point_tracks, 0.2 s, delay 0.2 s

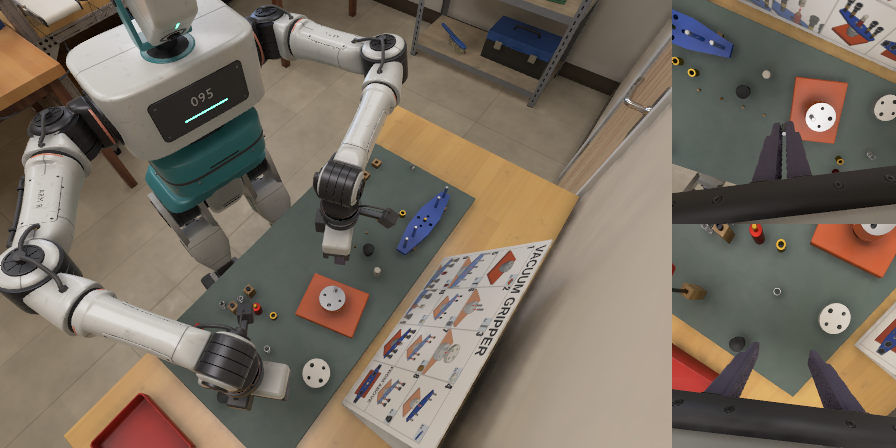R -137 309 709, 1 52 86, 99 12 -8, 74. L 10 69 813, 1 51 86, -14 85 -50, 7. Base. Camera 863, -2 -52 -86
0: (248.1, 378.1, 0.606)
1: (236.9, 385.1, 0.713)
2: (286.1, 393.0, 0.705)
10: (339.7, 227.3, 0.709)
11: (338.9, 261.0, 0.806)
12: (340.6, 249.8, 0.820)
base: (0.000, 0.000, 0.000)

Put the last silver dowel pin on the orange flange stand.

0: (247.9, 378.0, 0.606)
1: (236.9, 385.2, 0.713)
2: (286.1, 392.9, 0.705)
10: (326.6, 269.9, 0.682)
11: (328.0, 298.6, 0.780)
12: (329.4, 289.5, 0.790)
